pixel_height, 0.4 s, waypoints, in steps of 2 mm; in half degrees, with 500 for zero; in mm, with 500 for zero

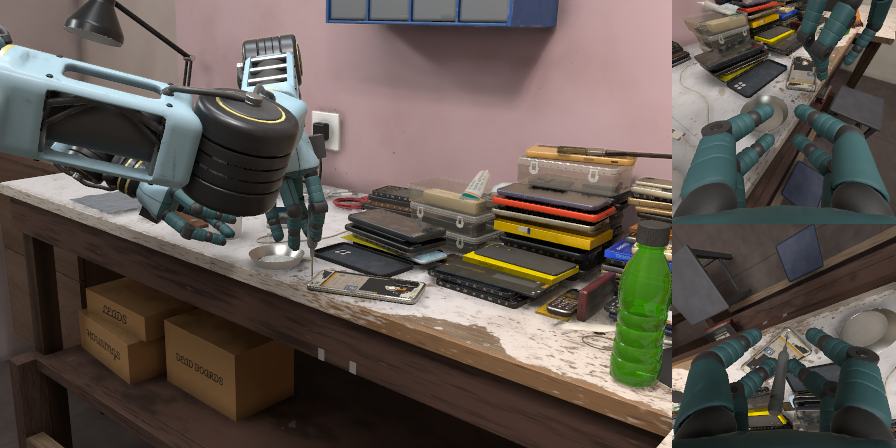R -47 277 932, 15 99 -5, -41 10 91, 44, tips 19 -30 131, 19 30 131, -19 10 129, -19 -14 131. L -156 293 1024, 89 43 -16, -17 0 -99, 20, tips 19 18 131, 19 -18 131, -19 -18 131, -19 18 131. Camera 1070, 0 27 96, 100 -1 0

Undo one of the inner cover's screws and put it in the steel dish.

R296231396500525500501i500500500m500485493r500518492 L225223388500500500499t500500499i500500499m500500499r500501499
